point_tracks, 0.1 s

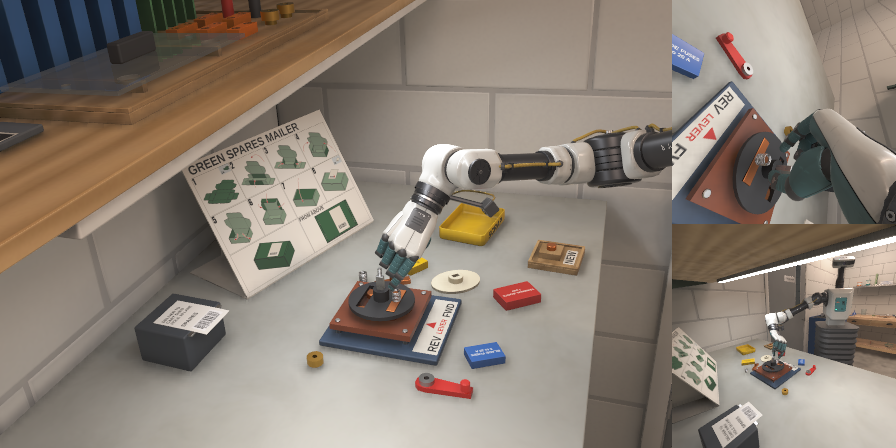R 111 98 1249, -32 77 56, -37 44 -82, 16, tips 15 26 124, 15 69 126, 6 43 74, -10 40 66, -21 39 59. Base. Camera 1620, -8 -89 -45
0: (421.8, 226.6, 1.182)
1: (398.9, 272.1, 1.263)
2: (393.1, 282.0, 1.234)
3: (0.015, 0.026, 0.124)
4: (0.015, 0.069, 0.126)
5: (0.006, 0.043, 0.074)
6: (-0.010, 0.040, 0.066)
7: (-0.021, 0.039, 0.059)
base: (0.000, 0.000, 0.000)

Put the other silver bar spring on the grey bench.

0: (421.8, 231.0, 1.186)
1: (399.0, 276.1, 1.267)
2: (393.2, 286.1, 1.238)
4: (0.015, 0.068, 0.126)
5: (0.006, 0.044, 0.074)
